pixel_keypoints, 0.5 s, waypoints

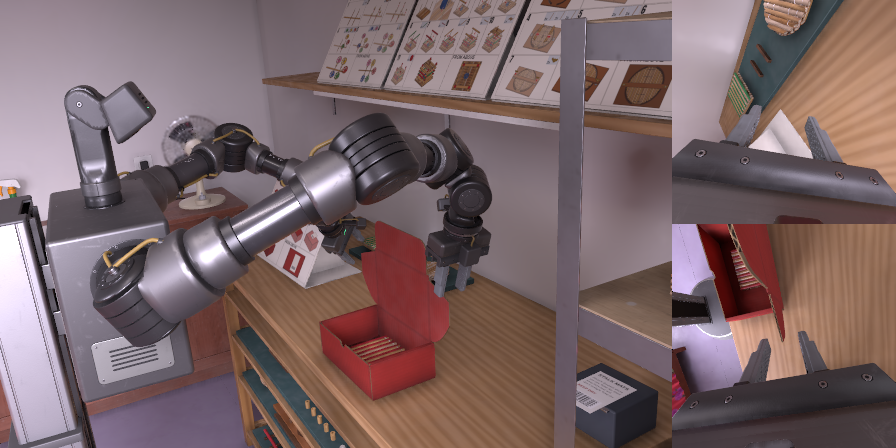R 218 119 1202, -6 85 52, 89 -19 42, 40. L 52 70 1752, 46 49 74, -38 86 -33, 62. Base. Camera 720, -9 -95 -30

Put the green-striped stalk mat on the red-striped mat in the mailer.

R623512500 L522504573533533586535492576 B500500500
